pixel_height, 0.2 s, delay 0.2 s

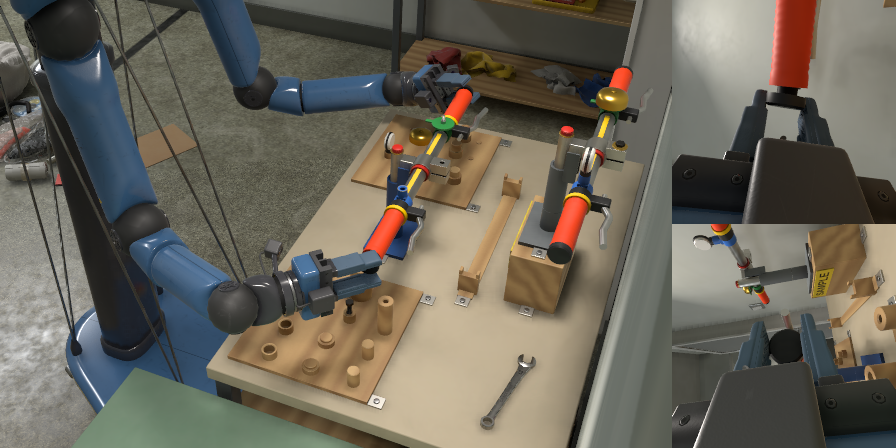R 44 919 996, 93 0 37, 0 100 -1, 32. L 254 917 1525, 56 -41 -71, 49 87 -12, 32. Base. Camera 1088, -1 64 77, 100 1 0

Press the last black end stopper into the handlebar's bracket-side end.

R370266170500509500468 L467090171501509500468 B500500500
